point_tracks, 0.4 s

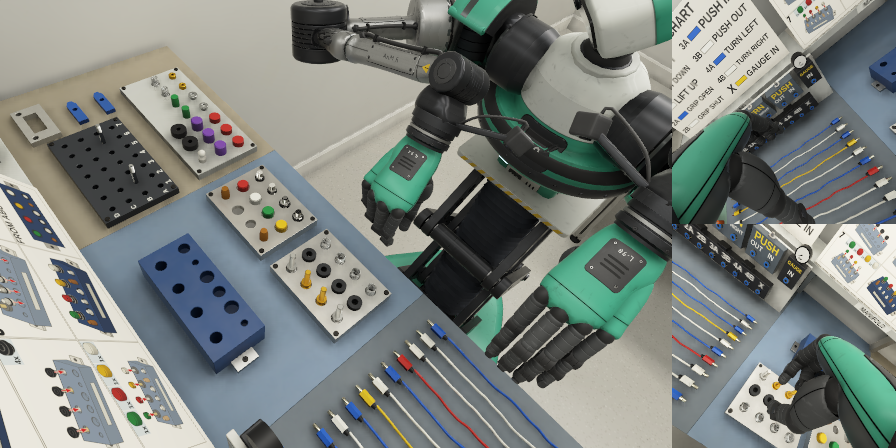R 87 10 666, -4 62 79, -66 58 -48, 11, tips 15 28 125, 15 65 125, 6 43 74, -10 40 66, -21 39 59. L 209 103 497, -13 58 80, 74 -48 47, 96, tips 15 12 123, 21 -106 124, 4 -106 125, -13 -107 122, -28 -104 102. Base. Camera 727, 13 -58 -80
0: (409.1, 171.6, 0.572)
1: (402.0, 224.0, 0.674)
2: (389.1, 236.6, 0.659)
3: (0.015, 0.028, 0.125)
4: (0.015, 0.065, 0.125)
5: (0.006, 0.043, 0.074)
6: (-0.010, 0.040, 0.066)
7: (-0.021, 0.039, 0.059)
10: (594.4, 261.4, 0.401)
11: (557.1, 289.3, 0.524)
12: (498.7, 352.1, 0.470)
13: (0.015, 0.012, 0.123)
14: (0.021, -0.106, 0.124)
15: (0.004, -0.106, 0.125)
16: (-0.013, -0.107, 0.122)
17: (-0.028, -0.104, 0.102)
base: (0.000, 0.000, 0.000)

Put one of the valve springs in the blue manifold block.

0: (410.8, 183.8, 0.584)
1: (398.0, 232.0, 0.687)
2: (383.8, 243.1, 0.672)
3: (0.015, 0.028, 0.124)
7: (-0.021, 0.039, 0.060)
10: (594.2, 261.2, 0.401)
11: (556.9, 289.2, 0.525)
12: (498.5, 351.9, 0.470)
